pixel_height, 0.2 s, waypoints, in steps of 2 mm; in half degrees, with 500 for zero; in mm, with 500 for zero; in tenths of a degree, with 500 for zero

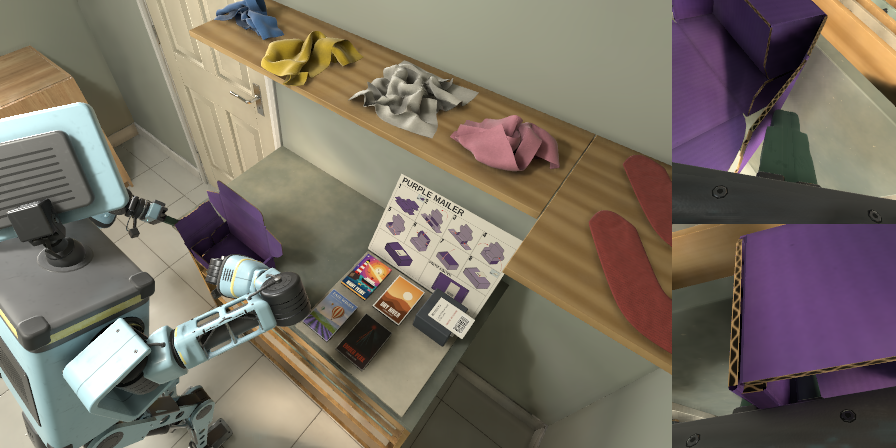R -252 1150 674, 34 85 40, -76 0 65, 9. L -514 1065 830, 75 66 4, -62 67 40, 0. Base. Camera 2015, 0 79 62, 100 -1 0

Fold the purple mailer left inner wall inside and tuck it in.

R257278431500499499491 L189221484514505506501 B500500500
